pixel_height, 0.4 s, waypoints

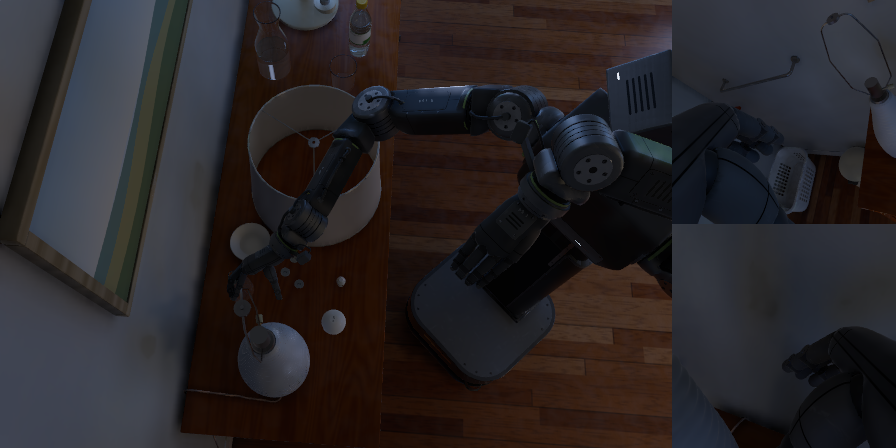R -166 1270 318, -10 71 -70, -99 -15 -2, 81, tips 12 -11 103, 18 86 105, 3 90 105, -10 90 102, -23 85 87. L 209 793 270, 0 100 0, 76 0 65, 81, tips 13 10 103, 18 -89 104, 3 -89 105, -11 -90 102, -24 -88 86. Camera 1554, 1 93 36, 100 -1 0

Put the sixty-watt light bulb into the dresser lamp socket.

R262291257530506522500t500501501i500504499m500500500l499502498 L483245761500500500500
